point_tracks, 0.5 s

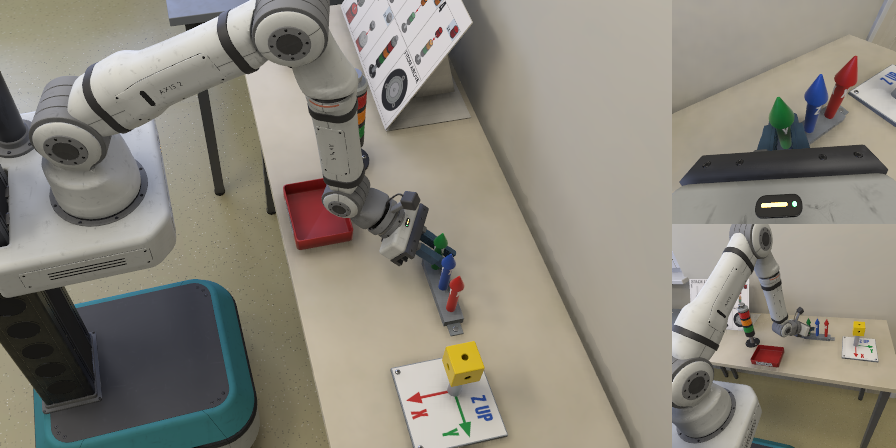R 198 61 1358, 81 52 28, -30 77 -56, 16. Camera 1184, 2 -59 -81
0: (392.5, 222.6, 1.324)
1: (447.4, 249.2, 1.368)
2: (443.1, 265.2, 1.348)

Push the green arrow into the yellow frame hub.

0: (394.0, 212.2, 1.302)
1: (448.8, 243.1, 1.341)
2: (446.4, 252.1, 1.330)
